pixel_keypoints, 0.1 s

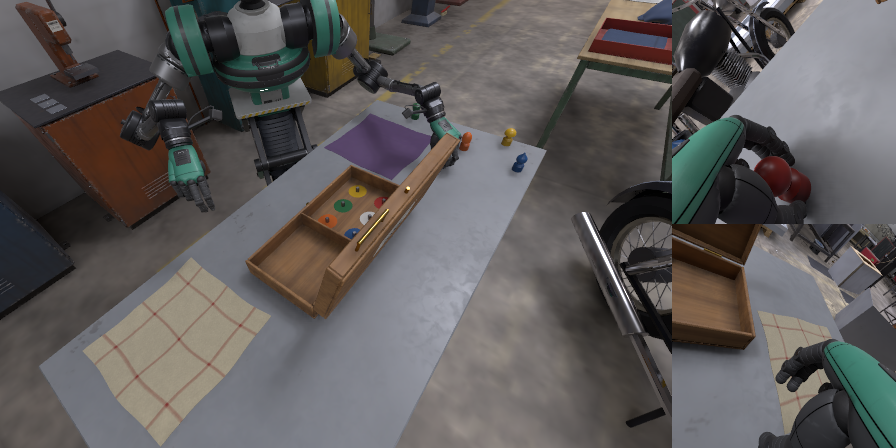R -328 -64 787, 9 72 69, 33 64 -70, 50, tips 15 14 124, 24 80 125, 6 80 125, -10 40 66, -22 39 60. L 355 -213 1044, 10 71 70, -54 -55 64, 34, tips 15 -21 124, 24 -71 125, 6 -70 125, -10 -40 66, -21 -39 60. Base. Camera 681, -5 -66 -75

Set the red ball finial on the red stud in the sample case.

R352401500371449503372474497t500500500i500500500m500500500r500500500l500500500 L608356500598401497608409503t500501500i500504500m500505500r500500500l500500500 B500500500
